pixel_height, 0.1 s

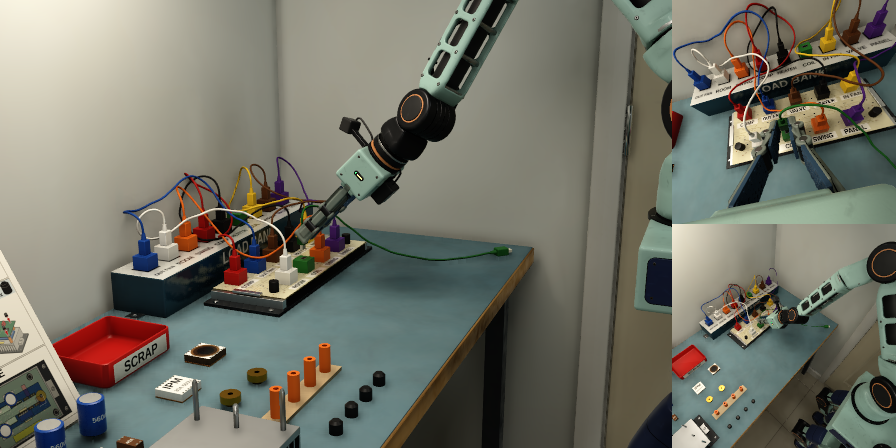R -47 381 1355, -65 71 29, 42 1 91, 16. Base. Camera 479, 0 27 96, 100 1 0

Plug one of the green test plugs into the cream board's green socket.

R310232090501500500484
